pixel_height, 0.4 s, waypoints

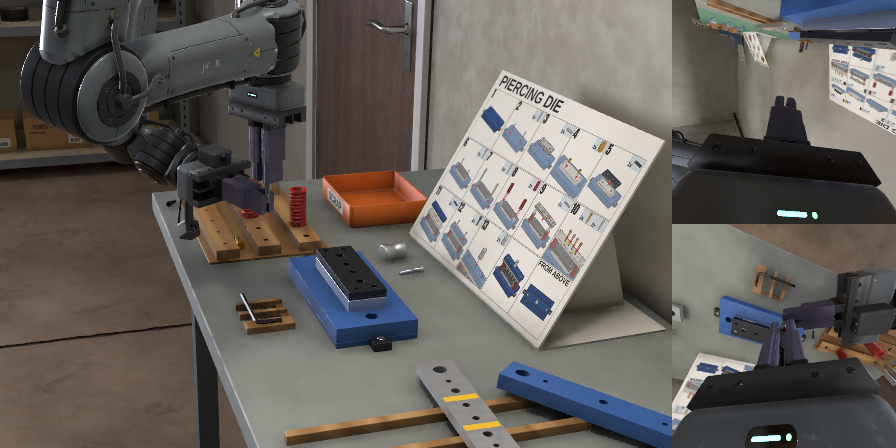R -84 412 1277, 0 100 0, -73 0 68, 9. L -93 455 1284, 73 8 -68, 68 0 73, 3. Base. Camera 605, 0 35 94, 100 -1 0

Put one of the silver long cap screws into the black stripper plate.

R267171193500500500491 L261200150500500500514 B500500500
